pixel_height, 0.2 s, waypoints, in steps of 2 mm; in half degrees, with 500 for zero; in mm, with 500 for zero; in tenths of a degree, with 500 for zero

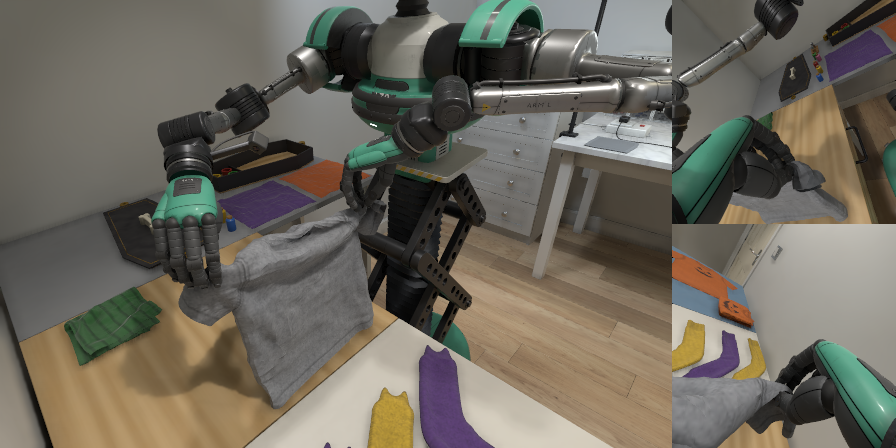R -176 305 408, 8 94 -34, 22 -35 -91, 0, tips 16 43 122, 20 57 125, 4 58 124, -13 53 122, -27 56 110. L 39 304 608, -13 99 7, 89 14 -43, 0, tips 15 -44 122, 22 -57 125, 4 -54 124, -12 -51 122, -28 -53 109. Base. Camera 1330, -2 50 87, 100 5 0

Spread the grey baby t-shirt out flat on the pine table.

R203272508503500501500t501508497i500493498m500499499r500501500l500501500 L354200508499500498500t502489496i499510496m499502499r500499500l500499500 B500500500
